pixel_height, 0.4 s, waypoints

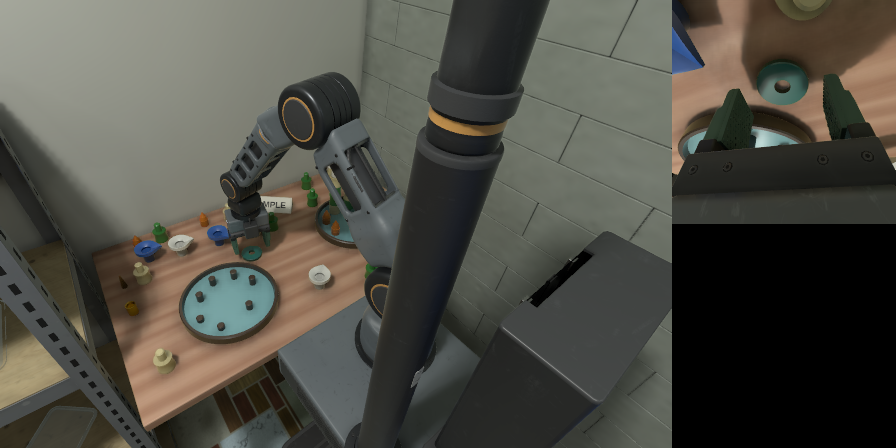R -196 664 697, 0 100 1, 92 0 40, 69. Base. Camera 704, 2 65 76, 100 -4 0

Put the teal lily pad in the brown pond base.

R250248023500501500500 B500500500
